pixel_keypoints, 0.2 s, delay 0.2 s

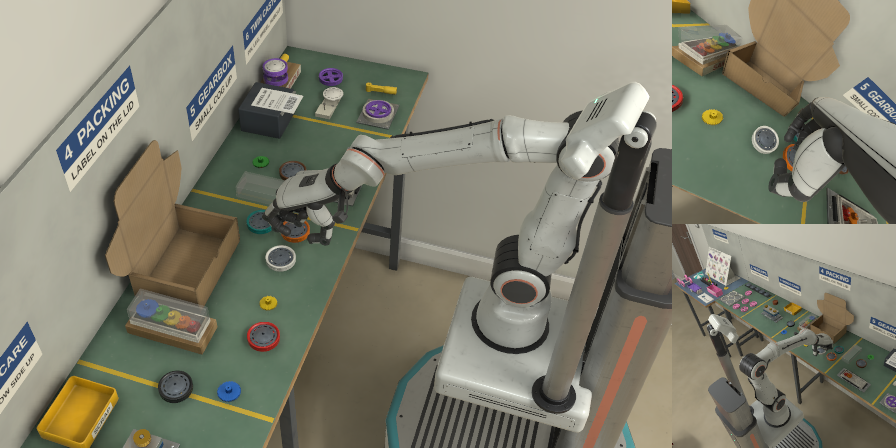R -80 31 1812, -3 68 74, -94 -26 20, 21, tips 24 37 155, 24 96 156, 9 62 105, -14 58 93, -30 56 85. Base. Camera 1380, -1 -69 -72

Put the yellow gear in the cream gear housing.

R441518469451579470432572470t500500499i500500500m500500499r500500500l500500499 B500500500
